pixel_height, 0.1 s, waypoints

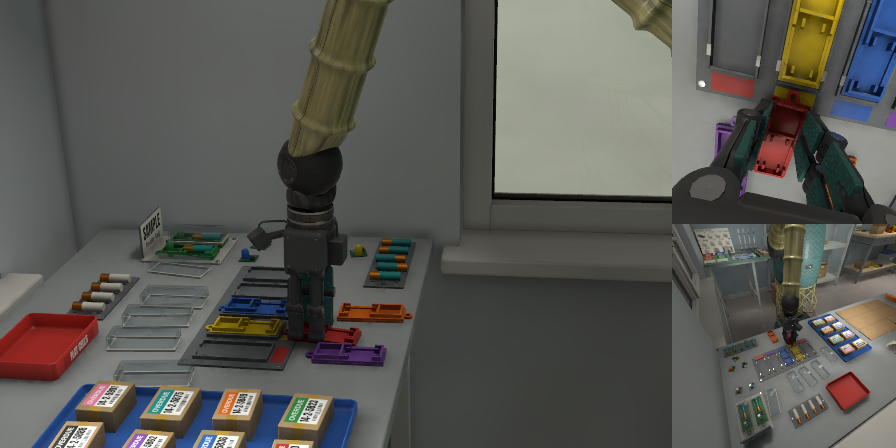R -59 626 1290, -4 100 1, 25 0 97, 35. Base. Camera 655, -1 35 94, 100 4 0

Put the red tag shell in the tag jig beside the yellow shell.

R310310042500500500487 B500500500
